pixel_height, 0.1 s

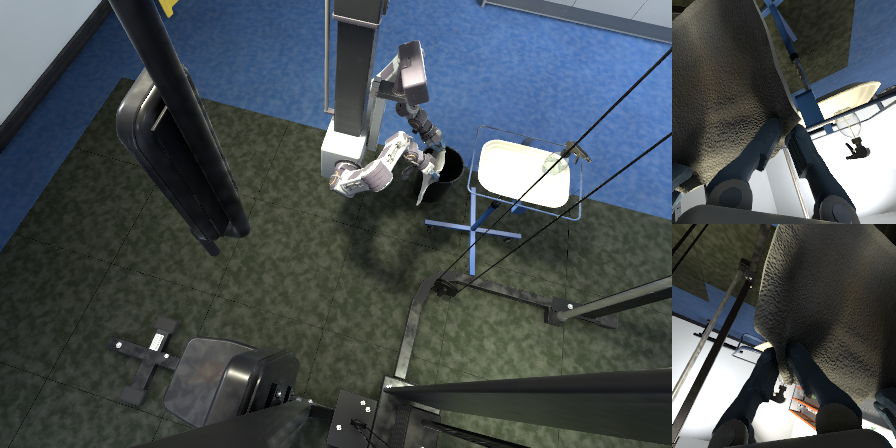R 438 1320 801, 70 70 -13, -32 47 82, 4. L 475 1320 934, 67 70 -25, 70 -47 54, 4. Base. Camera 1526, 3 92 40, 100 -3 0

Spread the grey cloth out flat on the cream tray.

R436170238500500500501 L442142238500500500503 B500500500
